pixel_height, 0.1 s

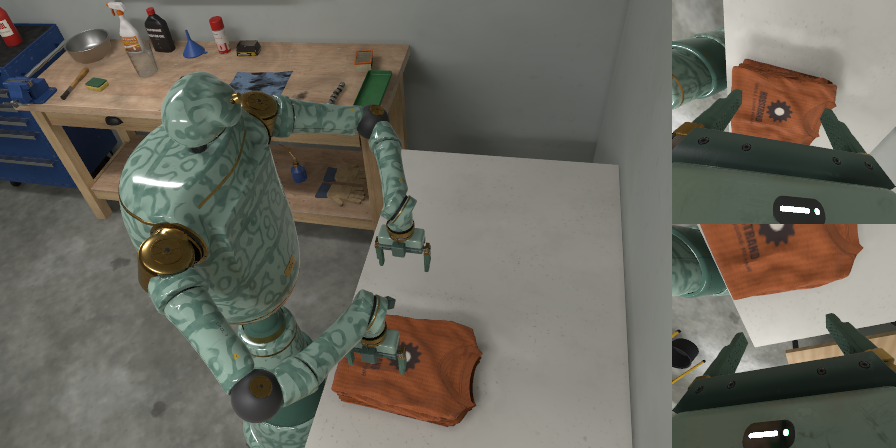R -75 1184 697, 0 100 0, 96 1 -28, 110. L 12 1184 987, 1 100 0, 96 -1 -29, 110. Base. Camera 1486, -10 71 70, 99 14 0

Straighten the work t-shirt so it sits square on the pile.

done
